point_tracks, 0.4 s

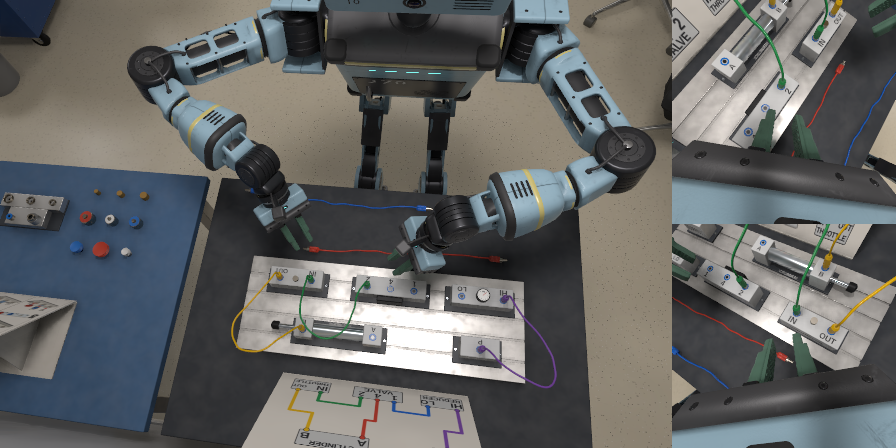R -79 37 1097, 39 75 54, -83 54 -15, 25. L 133 88 1060, -44 47 77, -27 -88 38, 25. Base. Camera 1154, -9 -37 -92
0: (276.4, 198.6, 1.033)
1: (308.6, 233.9, 1.101)
2: (292.1, 244.7, 1.094)
10: (427.4, 238.9, 0.968)
11: (392.2, 253.7, 1.068)
12: (398.6, 272.3, 1.051)
base: (0.000, 0.000, 0.000)

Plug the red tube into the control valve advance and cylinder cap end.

0: (278.1, 198.3, 1.008)
1: (307.0, 224.2, 1.102)
2: (292.8, 237.4, 1.093)
10: (431.5, 234.9, 0.945)
11: (408.0, 247.0, 1.060)
12: (412.7, 266.1, 1.042)
